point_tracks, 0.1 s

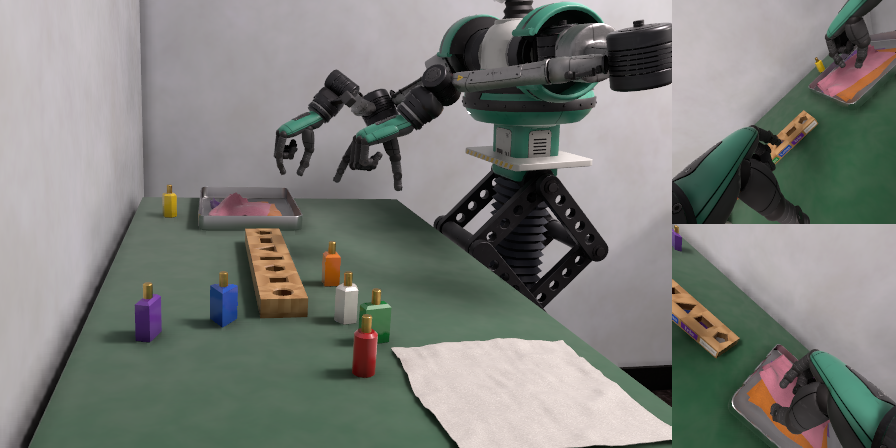R -100 -123 1462, -11 98 19, -94 -3 -34, 13, tips 15 27 124, 16 67 125, 6 44 74, -10 40 66, -22 39 60. L 61 -82 1232, -14 96 25, 99 13 5, 71, tips 15 12 123, 15 -106 124, 6 -44 75, -10 -40 68, -21 -38 62. Base. Camera 370, 5 -97 -24
0: (295.7, 114.8, 1.439)
1: (297.6, 168.8, 1.468)
2: (283.6, 167.9, 1.456)
3: (0.015, 0.027, 0.124)
4: (0.016, 0.067, 0.125)
5: (0.006, 0.044, 0.074)
6: (-0.010, 0.040, 0.066)
7: (-0.022, 0.039, 0.060)
10: (376.7, 116.9, 1.202)
11: (390.5, 183.2, 1.234)
12: (343.1, 176.6, 1.230)
13: (0.015, 0.012, 0.123)
14: (0.015, -0.106, 0.124)
15: (0.006, -0.044, 0.075)
16: (-0.010, -0.040, 0.068)
17: (-0.021, -0.038, 0.062)
base: (0.000, 0.000, 0.000)

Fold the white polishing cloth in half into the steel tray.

0: (295.7, 114.9, 1.438)
1: (297.7, 168.9, 1.467)
2: (283.6, 168.0, 1.455)
4: (0.015, 0.067, 0.125)
6: (-0.010, 0.041, 0.066)
7: (-0.021, 0.039, 0.059)
10: (376.8, 117.1, 1.201)
11: (390.7, 183.5, 1.233)
12: (343.1, 176.9, 1.229)
13: (0.015, 0.012, 0.122)
14: (0.015, -0.106, 0.123)
16: (-0.010, -0.040, 0.067)
17: (-0.021, -0.038, 0.061)
base: (-0.001, 0.009, 0.000)
